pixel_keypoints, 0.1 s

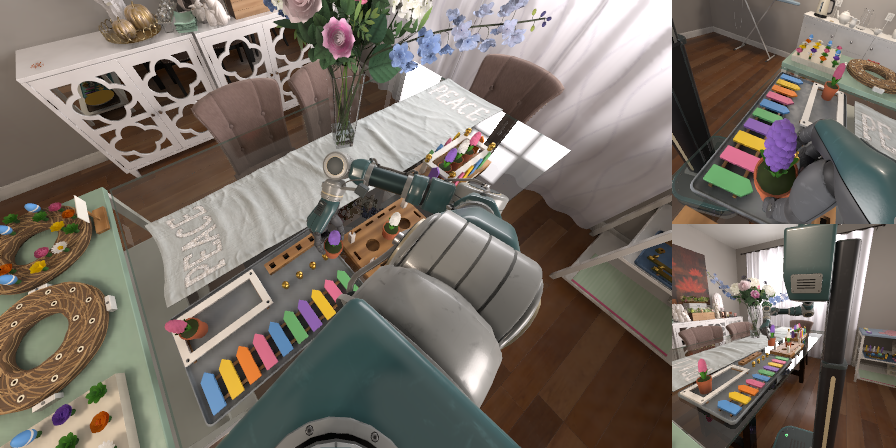R -12 58 651, 26 73 64, -77 55 -31, 34, tips 15 13 125, 15 79 126, 6 45 63, -10 43 56, -22 42 51. Base. Head -46 60. Camera 756, 0 -49 -87

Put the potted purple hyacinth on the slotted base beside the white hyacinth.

R503471523518512517508524525t501513499i500487498m500500500r500500500l501499500 B500500500
